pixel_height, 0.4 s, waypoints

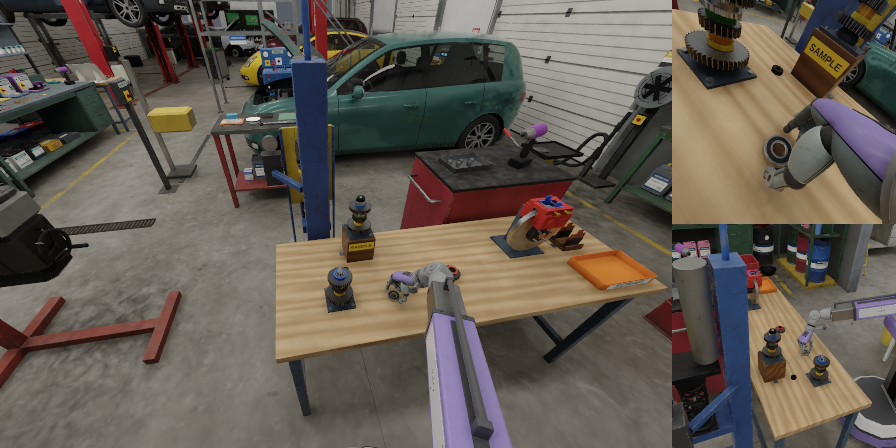R 229 839 597, -18 98 -12, -54 0 84, 36, tips 15 10 122, 15 86 123, 6 36 86, -8 31 79, -18 32 71. Camera 861, 0 63 78, 100 0 0

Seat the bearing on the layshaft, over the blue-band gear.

R393294017500500500499t500500500i500497501m500500500r500500500l500500500
